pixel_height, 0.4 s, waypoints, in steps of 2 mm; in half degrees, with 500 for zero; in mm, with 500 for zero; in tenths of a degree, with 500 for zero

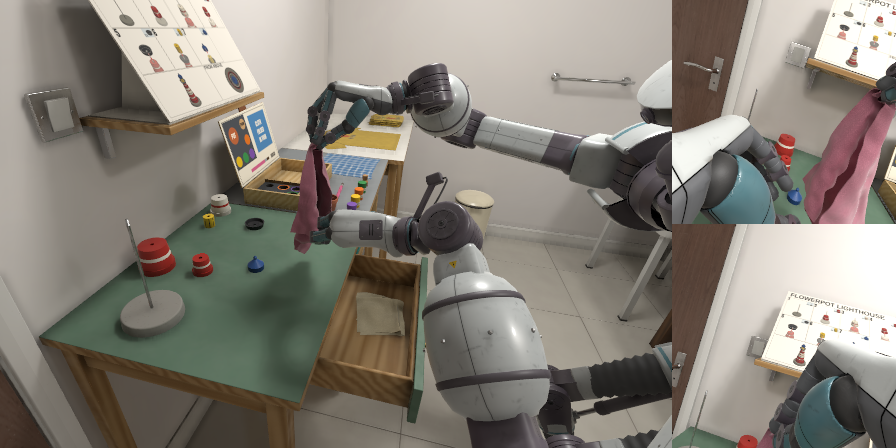R -31 207 737, -62 76 -21, -78 -58 23, 0, tips 18 46 154, 30 57 153, 5 64 155. L 16 376 633, -28 60 75, 96 17 22, 27, tips 21 -34 153, 30 -81 154, 6 -81 155. Base. Camera 1359, 2 49 87, 100 -3 0

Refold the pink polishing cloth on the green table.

R317136576500500500500t505517495i499496498m500496498 L343220495513482493494t500494500i500503499m500502500 B500500500
